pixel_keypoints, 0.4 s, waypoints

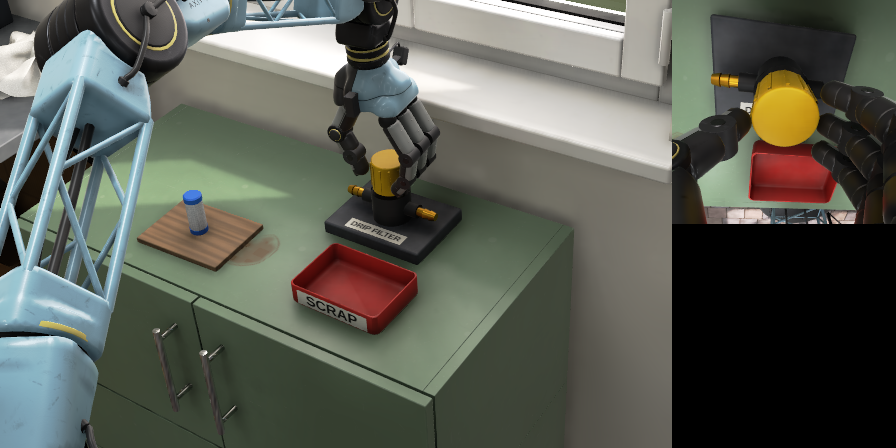R 70 -84 1595, 14 81 57, 84 20 -50, 57, tips 0 -41 176, 30 39 178, 0 39 178, -30 39 178. Camera 1815, -9 -79 -60

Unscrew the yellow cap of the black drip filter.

R536301506533391513553427496t500499500i500501500m500500500r500500500
